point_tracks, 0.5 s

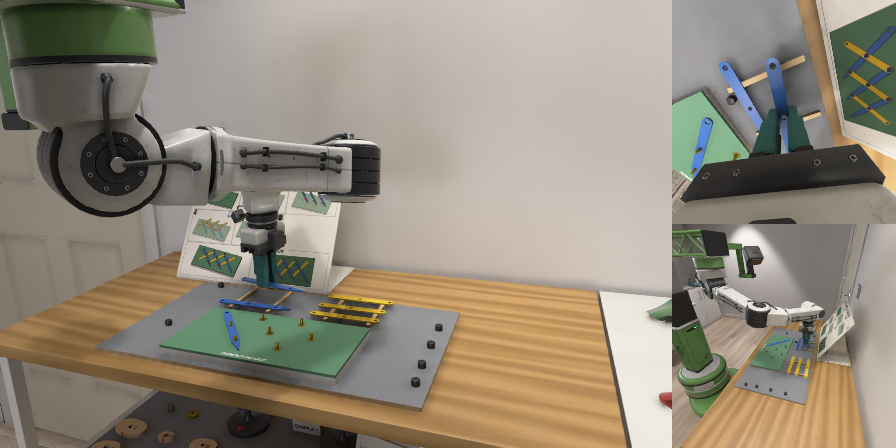R -152 122 1161, 3 97 25, 55 -23 80, 15. Base. Camera 461, -4 -97 -25
0: (261.7, 225.9, 1.131)
1: (260.3, 281.3, 1.147)
2: (270.7, 276.3, 1.175)
base: (0.000, 0.000, 0.000)

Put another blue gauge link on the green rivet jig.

0: (261.8, 231.5, 1.018)
1: (261.4, 291.2, 1.043)
2: (270.4, 288.8, 1.054)
